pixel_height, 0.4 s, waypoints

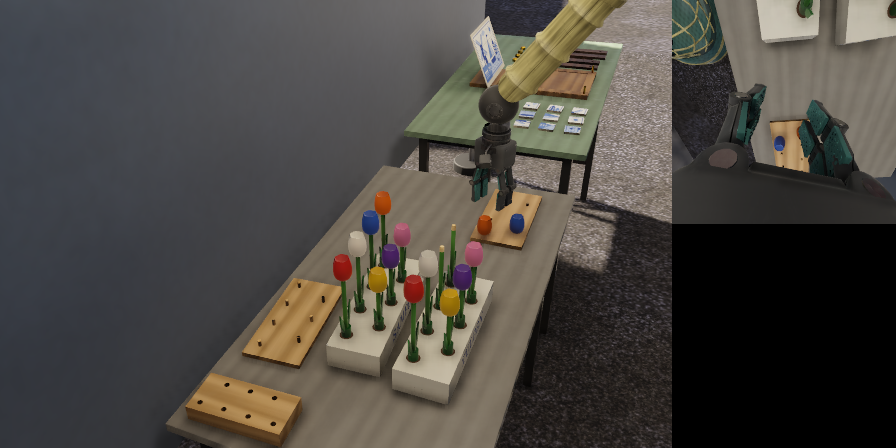R 326 812 1391, 0 100 -1, -70 1 72, 56. Base. Camera 1043, -3 53 85, 100 5 0

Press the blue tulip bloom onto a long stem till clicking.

R510191176501500500500 B500500500
